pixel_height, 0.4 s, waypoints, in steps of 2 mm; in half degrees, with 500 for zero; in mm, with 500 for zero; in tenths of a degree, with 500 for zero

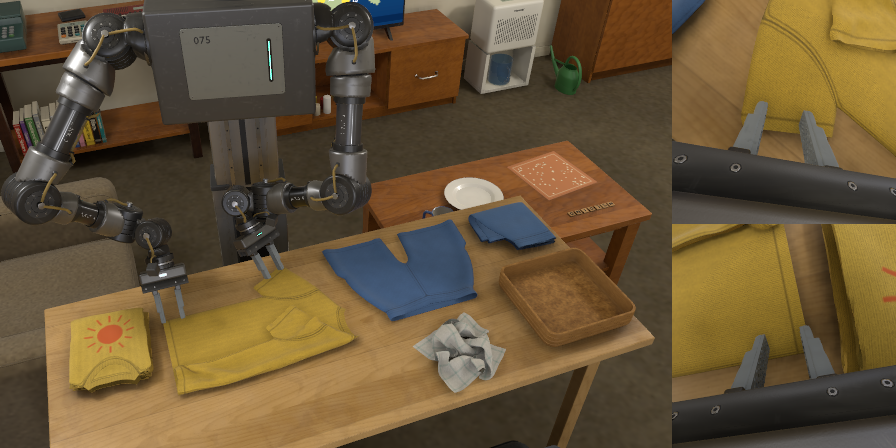R -402 1228 1119, 20 82 -54, -94 0 -34, 36. L -166 1228 1281, 43 82 -39, -67 0 -74, 37. Base. Camera 2037, 0 64 77, 100 0 0

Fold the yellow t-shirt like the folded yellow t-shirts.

R172317399 L272272400 B500500500
